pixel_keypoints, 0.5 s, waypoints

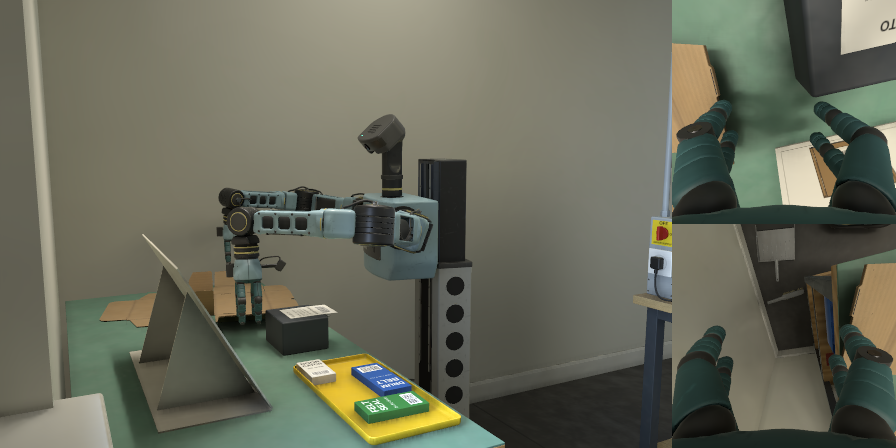R -353 128 2083, -1 98 22, 21 22 -95, 112, tips 19 -66 131, 19 64 132, -19 59 133, -19 -66 131. L -205 213 1425, 3 100 4, 22 4 -98, 81, tips 19 37 131, 19 -60 133, -19 -60 133, -19 37 131. Base. Camera 456, -1 -99 -13

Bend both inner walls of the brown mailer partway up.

R397492462397537464399552461t500500500i500502500m500521492r500500500 L408529546411605545408596547i500494498m501492497r500500500 B500500500
